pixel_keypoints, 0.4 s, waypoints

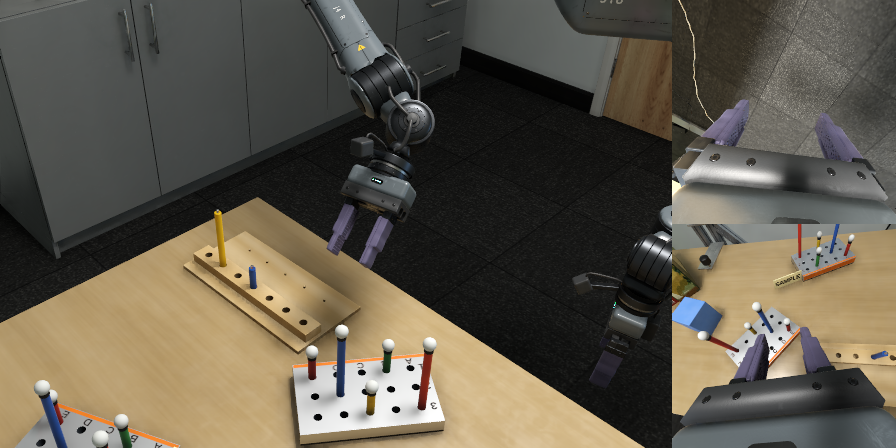R 22 41 1047, -43 89 -14, -84 -33 43, 45. L 454 230 1205, -17 82 54, 45 -42 79, 94. Base. Camera 1594, 1 -81 -59

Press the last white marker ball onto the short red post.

done
